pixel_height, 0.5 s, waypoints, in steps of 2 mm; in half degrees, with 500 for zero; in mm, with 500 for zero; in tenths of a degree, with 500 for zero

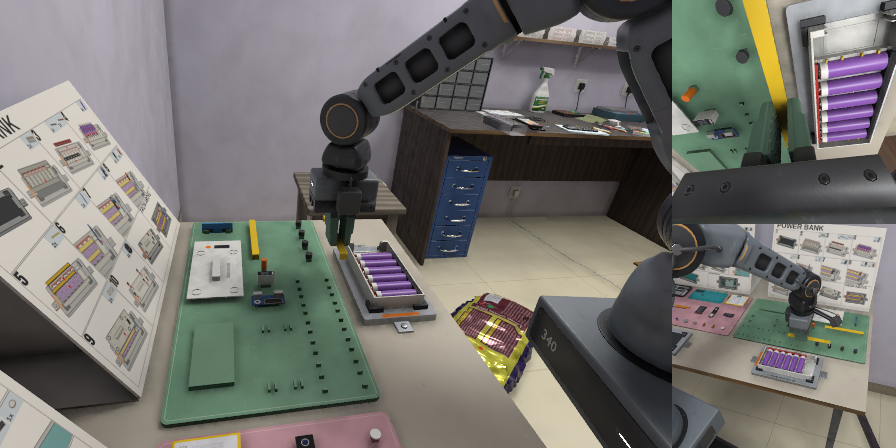R 32 310 594, 0 100 0, 97 0 22, 11. Base. Camera 1192, 4 44 90, 100 -9 0

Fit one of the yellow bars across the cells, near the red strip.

R379261432500500499489 B500500500
